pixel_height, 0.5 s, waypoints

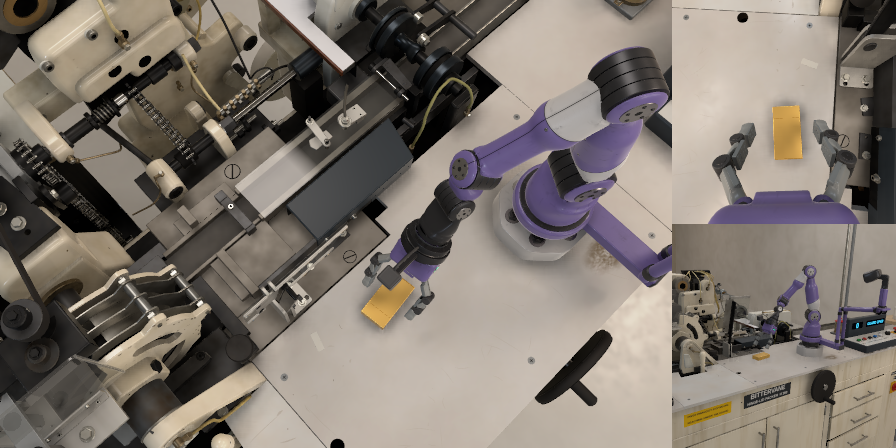R 80 931 198, -35 83 -43, -78 1 63, 71. Camera 997, 0 95 32, 100 0 0

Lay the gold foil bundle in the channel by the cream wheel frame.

R386303027500500501489
